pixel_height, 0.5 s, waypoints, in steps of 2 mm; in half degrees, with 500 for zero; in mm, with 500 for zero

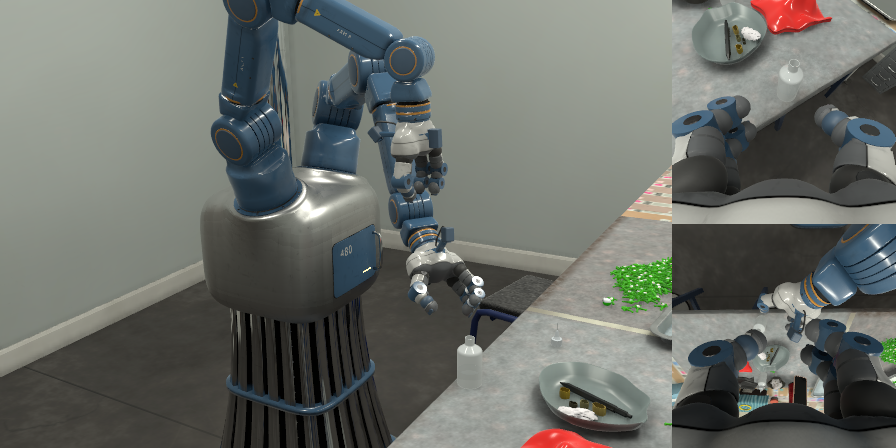R 127 345 1321, 5 100 -2, 60 -1 80, 34, tips 0 -28 115, 15 29 117, -15 29 117. L 176 545 1276, 24 56 -80, -91 -16 -38, 59, tips 0 41 116, 15 -41 117, -15 -41 117. Camera 1403, -1 30 96, 100 4 0

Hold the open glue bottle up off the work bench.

R479201513497507494492t500503499i500497499m500497499 L450328409471507474502t500501500i500500500m500500500
